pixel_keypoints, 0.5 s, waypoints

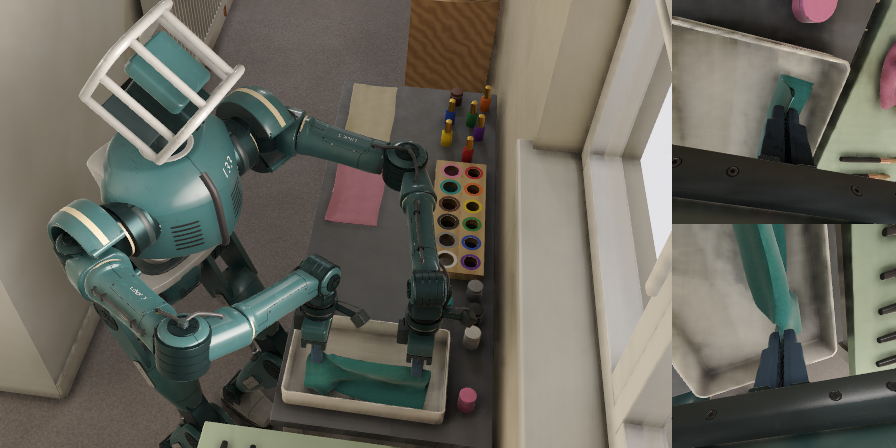R -36 258 1532, -3 80 60, -16 59 -79, 3. L 157 281 1514, -3 79 61, -15 60 -79, 2. Base. Camera 1399, 0 -67 -75

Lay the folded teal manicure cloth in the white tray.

R485614531484681522483690524 L586634531579710525580701522 B500500500
